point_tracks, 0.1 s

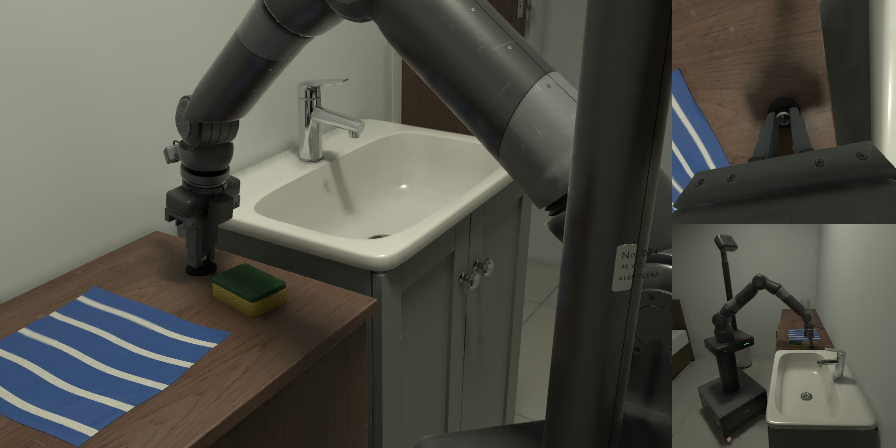R -205 47 1194, -12 86 49, 57 -34 74, 19. Camera 648, -3 -91 -41
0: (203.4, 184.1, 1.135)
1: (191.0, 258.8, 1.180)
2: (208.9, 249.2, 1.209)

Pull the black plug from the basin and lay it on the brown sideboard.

0: (202.6, 180.9, 1.133)
1: (194.6, 253.5, 1.185)
2: (203.9, 248.6, 1.200)
